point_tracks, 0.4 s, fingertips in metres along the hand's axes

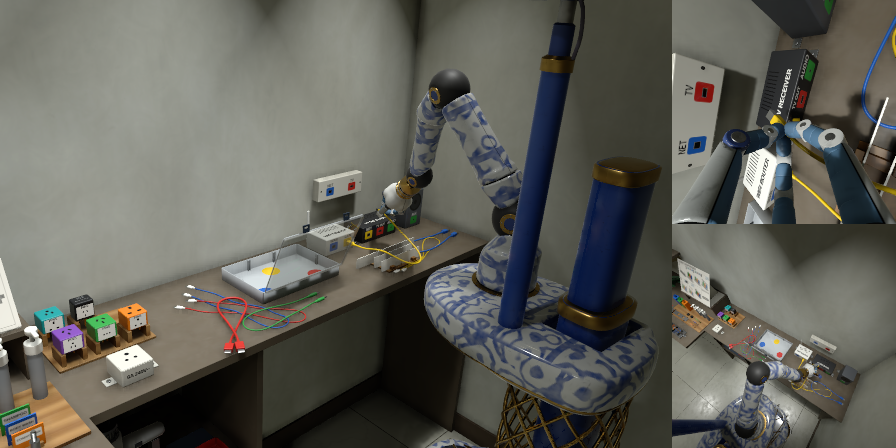R 153 -41 1891, -32 38 87, 22 92 -32, 1, tips 0 -7 145, 8 4 145, -9 5 146. Base. Camera 1556, 5 -93 -36
0: (399.1, 194.0, 1.787)
1: (382.6, 206.8, 1.894)
2: (384.3, 213.0, 1.888)
3 thumb: (0.000, -0.007, 0.145)
4 index: (0.008, 0.004, 0.145)
5 middle: (-0.009, 0.005, 0.146)
base: (0.000, 0.000, 0.000)

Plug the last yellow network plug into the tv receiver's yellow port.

0: (404.8, 215.0, 1.796)
1: (382.5, 227.5, 1.894)
2: (384.9, 233.3, 1.889)
3 thumb: (0.000, -0.005, 0.144)
4 index: (0.003, 0.002, 0.143)
5 middle: (-0.004, 0.002, 0.142)
